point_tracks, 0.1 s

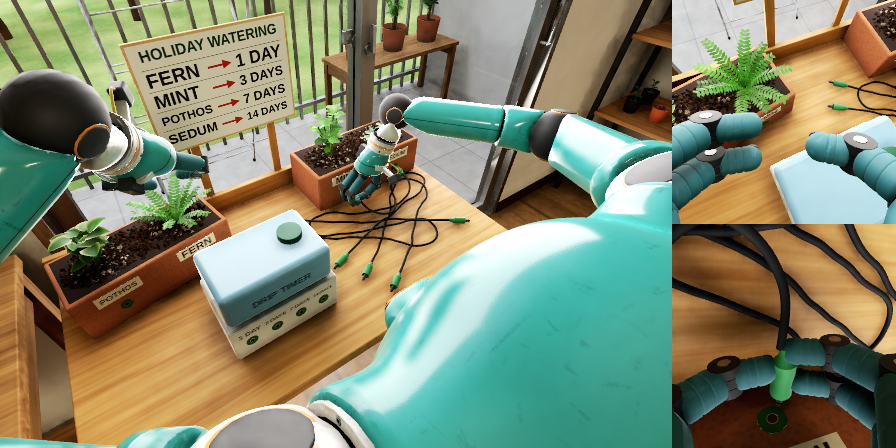R 46 -54 894, -33 75 57, -70 21 -69, 4, tips 0 -13 129, 12 7 130, -12 11 131. L -237 -68 526, -8 7 99, 99 -12 8, 26, tips 0 22 129, 12 -21 130, -12 -21 130. Base. Camera 616, -2 -72 -70
0: (373.5, 158.2, 0.826)
1: (357.2, 199.7, 0.903)
2: (350.5, 201.5, 0.886)
3: (0.000, -0.013, 0.129)
4: (0.012, 0.007, 0.130)
5: (-0.012, 0.011, 0.131)
10: (126.7, 154.0, 0.407)
11: (184.2, 173.7, 0.528)
12: (150.9, 177.1, 0.525)
13: (0.000, 0.022, 0.129)
14: (0.012, -0.021, 0.130)
15: (-0.012, -0.021, 0.130)
base: (0.000, 0.000, 0.000)

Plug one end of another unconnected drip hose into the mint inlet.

0: (373.8, 157.6, 0.826)
1: (356.7, 199.0, 0.902)
2: (351.3, 200.4, 0.888)
3: (0.000, 0.000, 0.121)
4: (0.012, -0.001, 0.125)
5: (-0.012, -0.001, 0.125)
10: (126.8, 154.0, 0.407)
11: (184.1, 173.7, 0.528)
12: (151.0, 177.1, 0.525)
